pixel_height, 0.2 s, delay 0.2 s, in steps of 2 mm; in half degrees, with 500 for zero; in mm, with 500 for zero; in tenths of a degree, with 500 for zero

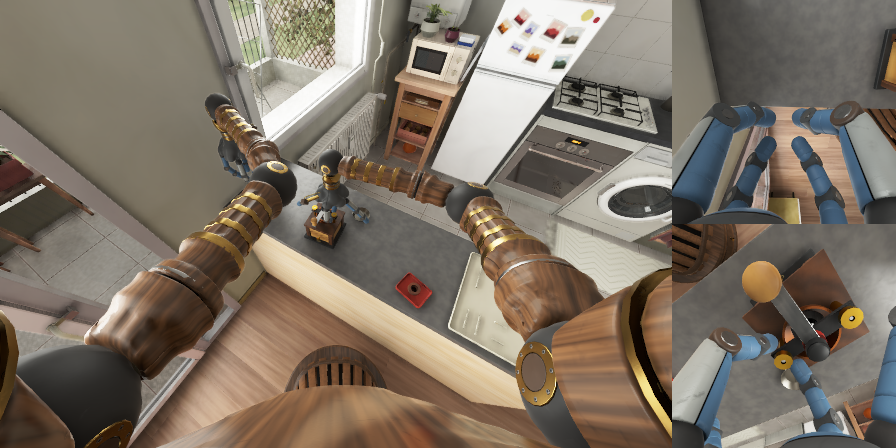R -15 795 586, 0 100 0, 31 0 95, 29, tips 0 -24 179, 146 0 157, 1 24 179, -146 0 157. L -372 694 727, 0 100 0, 97 0 26, 34, tips 0 27 178, 27 0 178, 0 -27 179, -27 0 179. Base. Camera 1866, 0 83 56, 100 0 0

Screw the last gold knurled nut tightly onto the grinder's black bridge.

R333213535499440500499t500500500i501500500m499500499r500500500 L246172586t500500500i500500500m500499500r499500500 B500500500
